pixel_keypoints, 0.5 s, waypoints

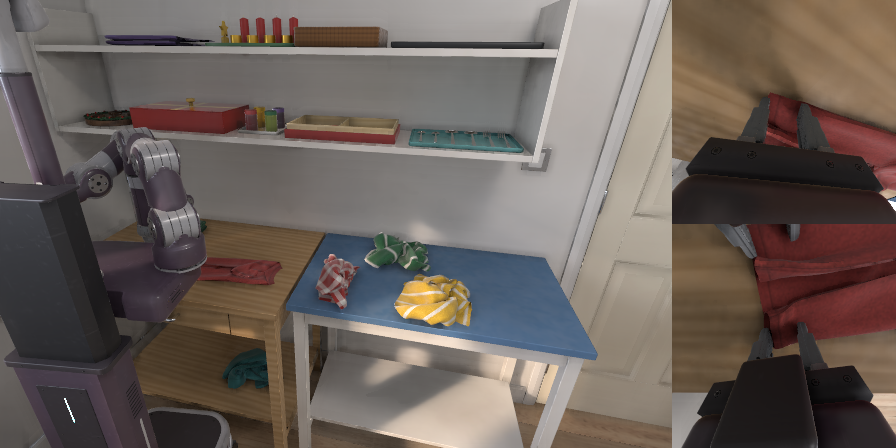R -578 175 1315, 2 73 68, 100 5 -8, 38. L -563 127 1424, -1 94 35, 100 0 5, 40. Base. Camera 1537, 1 -91 -42

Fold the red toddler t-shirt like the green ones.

R326538501329572502347574501 L350505501364548501345549501
